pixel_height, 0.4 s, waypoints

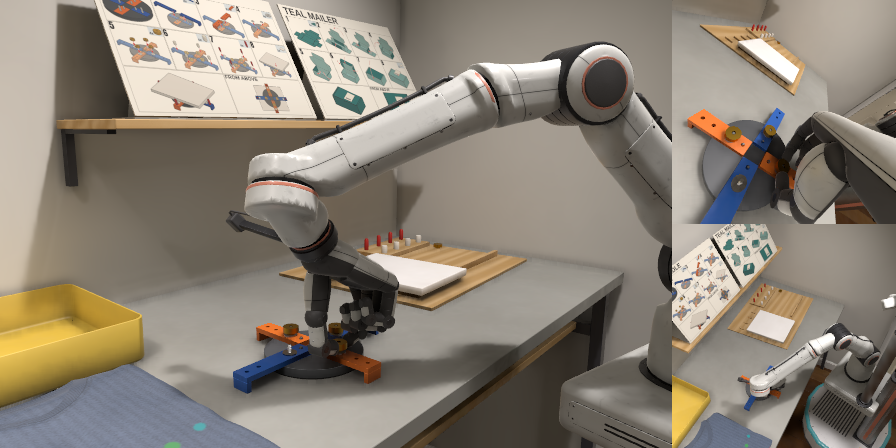R 10 332 774, 0 100 0, 67 0 74, 8, tips 23 45 155, 26 85 157, 9 63 99, -14 58 88, -31 58 79. Base. Camera 358, 0 18 98, 100 0 0

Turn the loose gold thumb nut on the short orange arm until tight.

R341351026500500500508t501494500i499506500m500500500r500500500l500500500 B500500500
